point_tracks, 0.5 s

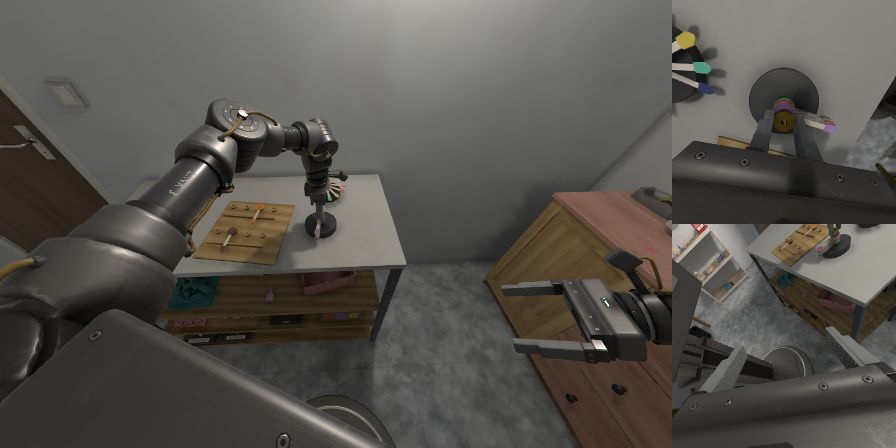R 307 155 383, -79 22 57, 43 -45 78, 110. L -58 -47 808, 0 70 71, 1 71 -70, 28. Camera 629, 0 -70 -72
0: (621.3, 314.6, 0.315)
1: (523.4, 347.8, 0.332)
2: (508.1, 288.1, 0.434)
10: (316.9, 182.2, 0.722)
11: (318.6, 214.4, 0.791)
12: (319.0, 205.5, 0.824)

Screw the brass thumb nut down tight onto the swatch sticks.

0: (621.5, 314.7, 0.315)
1: (523.5, 347.8, 0.332)
2: (508.3, 288.1, 0.433)
10: (317.1, 182.4, 0.722)
11: (315.2, 215.6, 0.787)
12: (322.3, 204.6, 0.828)
